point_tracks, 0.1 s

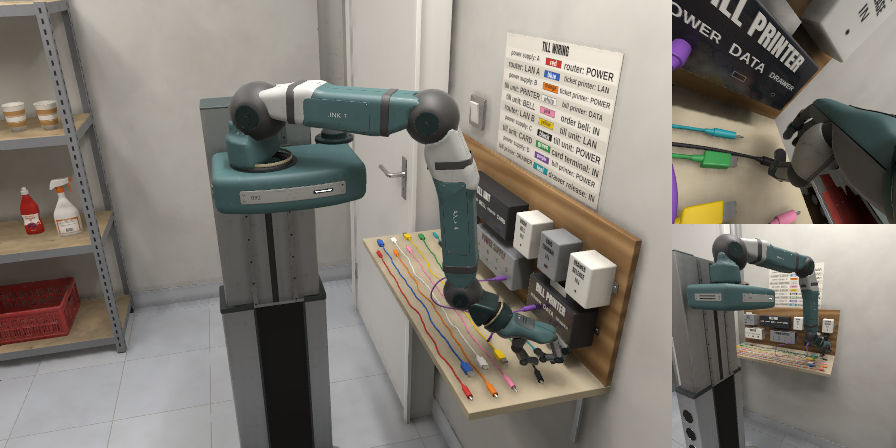R 429 291 1138, 35 88 33, 87 -16 -47, 10, tips 17 30 107, 18 65 108, 6 44 74. Base. Camera 1664, -3 -91 -41
0: (530.6, 316.6, 1.098)
1: (536.5, 364.9, 1.145)
2: (551.5, 364.3, 1.131)
3: (0.017, 0.030, 0.107)
4: (0.018, 0.065, 0.108)
5: (0.006, 0.044, 0.074)
base: (0.000, 0.000, 0.000)

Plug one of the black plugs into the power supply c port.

0: (530.7, 314.0, 1.103)
1: (535.3, 365.8, 1.141)
2: (550.4, 364.3, 1.130)
4: (0.017, 0.064, 0.108)
